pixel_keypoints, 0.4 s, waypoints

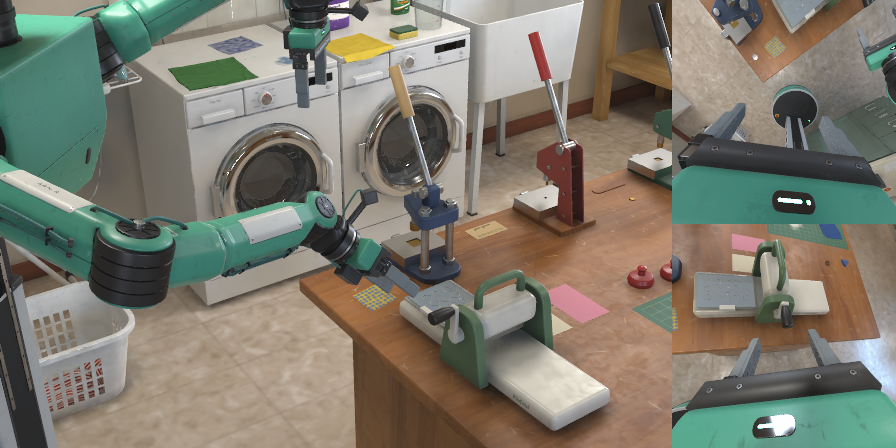R 106 107 1614, 72 55 42, 48 3 -88, 70. L -43 -245 1730, 3 88 48, -24 47 -85, 110. Camera 1081, -3 -88 -48

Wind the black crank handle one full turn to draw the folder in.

R515544503552595503580600503 L473202500
